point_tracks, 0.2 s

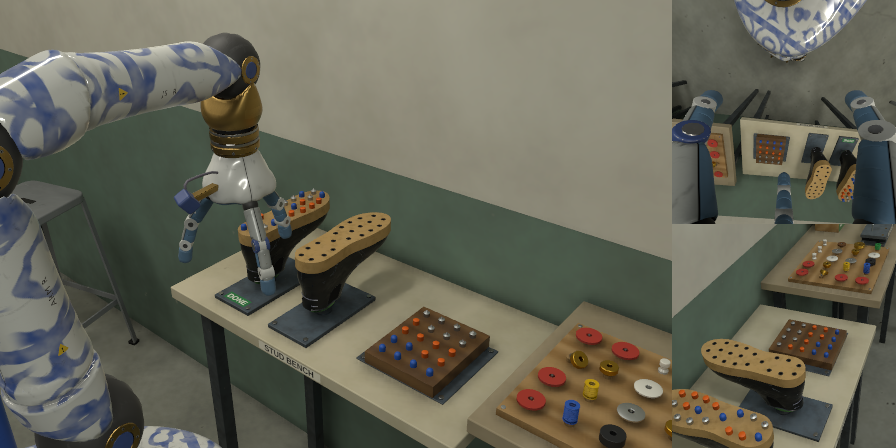R -118 40 923, 3 88 47, -43 -41 80, 142, tips 0 -82 147, 71 41 147, -71 41 147. Base. Camera 862, -2 -88 -47
0: (237.1, 169.8, 0.867)
1: (266.9, 283.1, 0.858)
2: (226.6, 227.7, 0.988)
3: (0.000, -0.082, 0.147)
4: (0.071, 0.041, 0.147)
5: (-0.071, 0.041, 0.147)
base: (0.000, 0.000, 0.000)

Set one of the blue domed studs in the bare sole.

0: (237.4, 174.1, 0.871)
1: (268.8, 283.5, 0.867)
2: (225.4, 234.7, 0.984)
3: (0.000, -0.070, 0.147)
4: (0.061, 0.035, 0.147)
5: (-0.061, 0.035, 0.147)
